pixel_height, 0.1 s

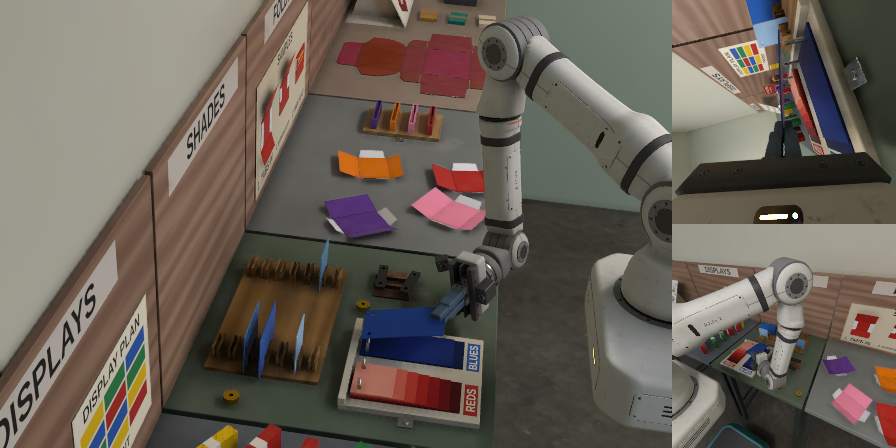R 226 987 1375, -60 14 -79, 20 98 3, 2. Base. Camera 1067, 3 51 86, 100 -5 0

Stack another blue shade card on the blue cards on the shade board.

R438319074500500500498 B500500500
